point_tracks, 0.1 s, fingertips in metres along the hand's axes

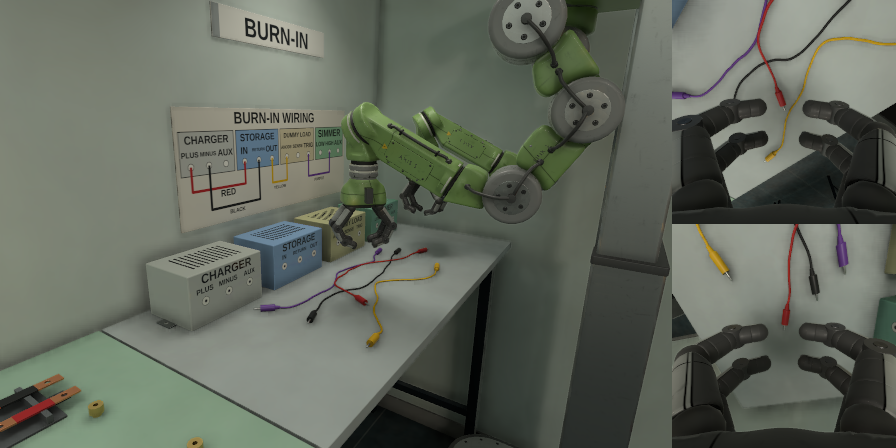R 252 -29 1200, 0 97 25, -72 -18 67, 27, tips 18 -22 131, 18 22 131, -18 22 131, -18 -22 131. L 56 48 899, -1 97 26, 98 -5 21, 32, tips 18 24 131, 18 -24 131, -18 -24 131, -18 24 131. Base. Camera 397, 1 -97 -25
0: (424.5, 171.3, 1.170)
1: (429.4, 214.2, 1.184)
2: (415.1, 211.6, 1.216)
3 thumb: (0.018, -0.022, 0.131)
4 index: (0.018, 0.022, 0.131)
5 middle: (-0.018, 0.022, 0.131)
6 ring: (-0.018, -0.022, 0.131)
10: (362.2, 190.3, 0.868)
11: (372.5, 244.3, 0.905)
12: (349.3, 245.8, 0.894)
13 thumb: (0.018, 0.024, 0.131)
14 index: (0.018, -0.024, 0.131)
15 middle: (-0.018, -0.024, 0.131)
16 ring: (-0.018, 0.024, 0.131)
base: (0.000, 0.000, 0.000)

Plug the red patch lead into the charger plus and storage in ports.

0: (424.1, 173.6, 1.171)
1: (428.7, 216.4, 1.186)
2: (415.0, 213.8, 1.217)
3 thumb: (0.018, -0.021, 0.130)
4 index: (0.018, 0.021, 0.130)
5 middle: (-0.018, 0.021, 0.130)
6 ring: (-0.018, -0.021, 0.130)
10: (361.7, 193.4, 0.869)
11: (372.1, 247.3, 0.906)
12: (348.8, 248.8, 0.895)
